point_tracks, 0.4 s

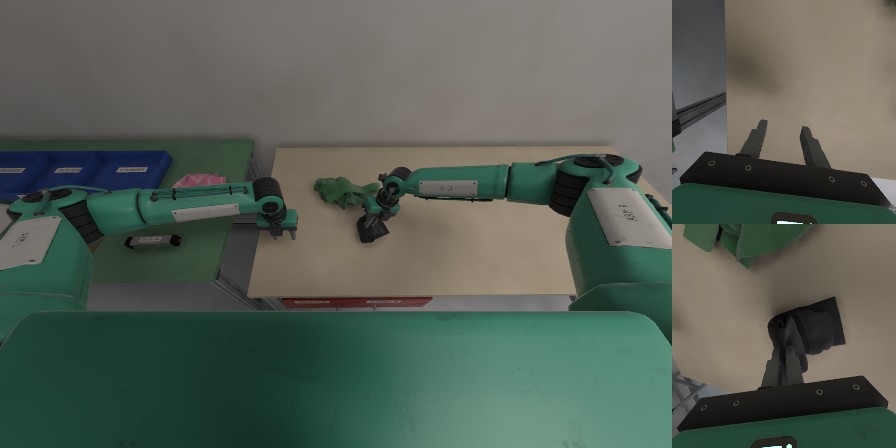R 119 0 802, -29 58 76, 93 -2 37, 7. L -170 40 740, 1 54 84, 100 0 -1, 49. Base. Head 0 57. Camera 1547, 0 -54 -84
0: (383.5, 201.3, 0.710)
1: (364.8, 223.2, 0.797)
2: (371.4, 223.0, 0.807)
10: (274.9, 214.3, 0.638)
11: (293.8, 235.0, 0.739)
12: (273.1, 235.0, 0.740)
base: (0.000, 0.000, 0.000)
head: (0.001, 1.000)

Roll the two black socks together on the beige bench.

0: (396.5, 200.6, 0.737)
1: (373.0, 221.7, 0.812)
2: (378.1, 222.1, 0.824)
10: (275.1, 214.4, 0.638)
11: (294.0, 235.0, 0.739)
12: (273.2, 235.0, 0.740)
head: (0.003, 0.999)
